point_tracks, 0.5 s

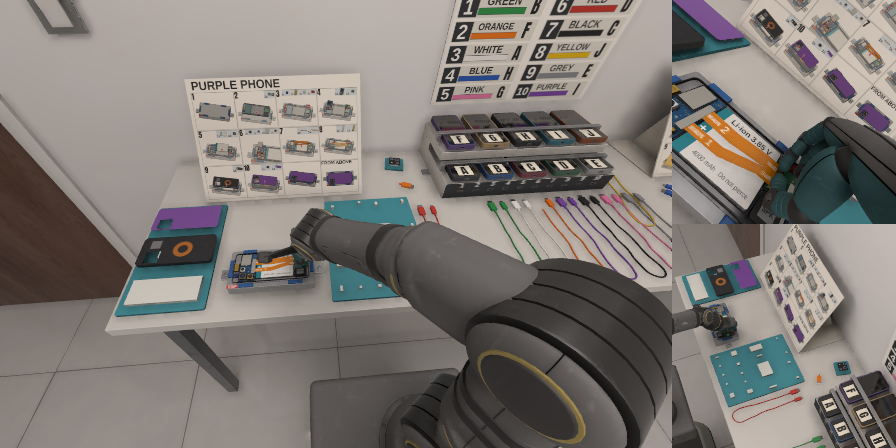R -85 78 639, -16 72 67, -13 -69 71, 0, tips 15 29 90, 16 47 91, 5 37 62. Base. Head -5 48. Camera 555, 0 -67 -74
0: (300.5, 218.3, 0.558)
1: (296.1, 262.5, 0.632)
2: (295.8, 255.4, 0.646)
3: (0.015, 0.029, 0.090)
4: (0.016, 0.047, 0.091)
5: (0.005, 0.037, 0.062)
base: (0.000, 0.000, 0.000)
head: (-0.086, 0.838)

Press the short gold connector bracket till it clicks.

0: (301.1, 220.7, 0.563)
1: (296.7, 264.5, 0.637)
2: (296.4, 257.0, 0.651)
3: (0.015, 0.030, 0.090)
4: (0.015, 0.049, 0.091)
5: (0.005, 0.037, 0.063)
head: (-0.088, 0.837)
